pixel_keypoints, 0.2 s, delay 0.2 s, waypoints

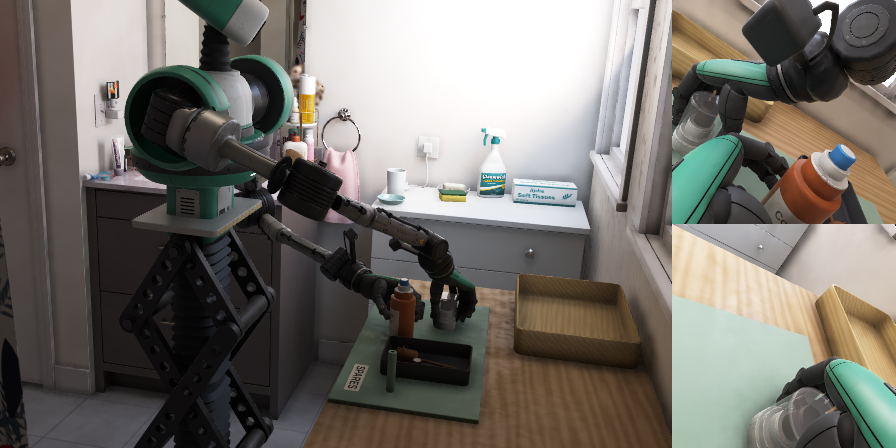R 244 208 1727, -4 96 27, 68 -17 71, 45, tips 15 15 124, 21 77 125, 4 74 125, -12 73 121, -27 74 109. L 137 188 1622, 16 57 -81, -98 2 -18, 45, tips 16 -17 124, 24 -77 125, 6 -76 125, -10 -42 56, -22 -42 51. Base. Camera 1529, 4 -96 -27

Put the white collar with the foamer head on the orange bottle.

R612561499601642503614634496t501522496i500489498m500497498r500497500l500498500 L552579500553633501575632499t503457485i498522495m500521493r500500500l501501500 B501500501
